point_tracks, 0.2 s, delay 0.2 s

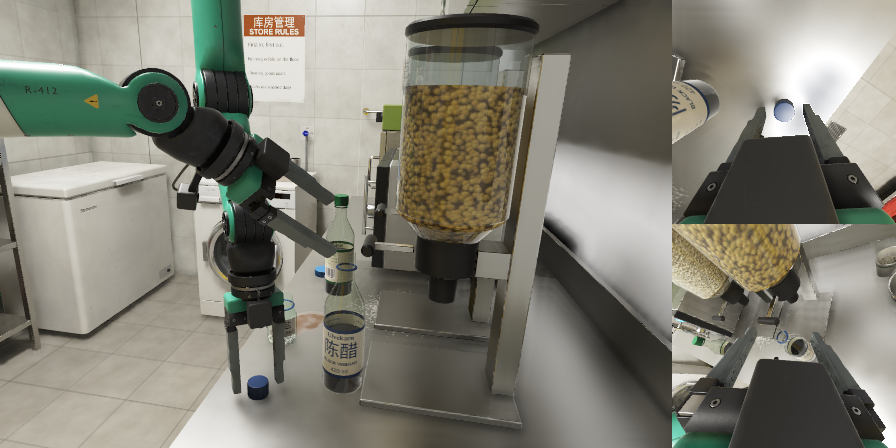R -14 -4 549, 68 47 56, 3 75 -66, 80. L -119 236 642, 2 99 17, -91 9 -41, 54. Base. Camera 431, 3 -96 -27
0: (251.1, 170.4, 0.482)
1: (323.7, 193.1, 0.582)
2: (324.7, 250.5, 0.516)
10: (253.1, 302.7, 0.622)
11: (232.6, 383.6, 0.627)
12: (280.4, 372.1, 0.657)
base: (0.000, 0.000, 0.000)

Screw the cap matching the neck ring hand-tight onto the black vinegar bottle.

0: (251.0, 170.3, 0.481)
1: (323.5, 193.0, 0.582)
2: (324.5, 250.4, 0.516)
10: (256.3, 312.7, 0.612)
11: (233.4, 389.8, 0.629)
12: (281.0, 378.1, 0.659)
